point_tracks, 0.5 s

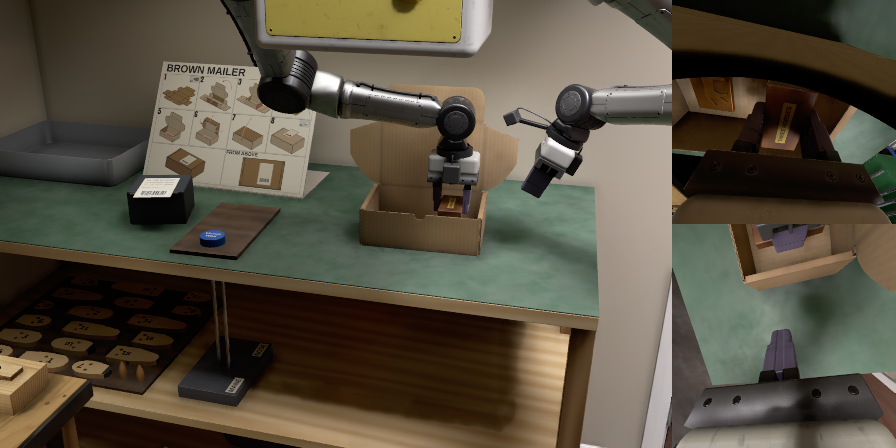R 369 -68 1439, -40 80 45, 26 -37 89, 0. L 228 -40 1518, 1 92 38, 97 9 -23, 44. Base. Camera 1468, -1 -92 -39
0: (566.6, 131.9, 1.385)
1: (532.0, 188.3, 1.431)
2: (532.4, 184.8, 1.448)
10: (453.9, 144.2, 1.472)
11: (467.1, 204.1, 1.511)
12: (434.5, 201.4, 1.525)
base: (0.000, 0.000, 0.000)

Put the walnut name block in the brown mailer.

0: (566.5, 132.0, 1.386)
1: (532.0, 188.4, 1.431)
2: (532.3, 184.8, 1.449)
10: (453.9, 173.5, 1.493)
11: (470.7, 232.0, 1.531)
12: (431.1, 228.4, 1.549)
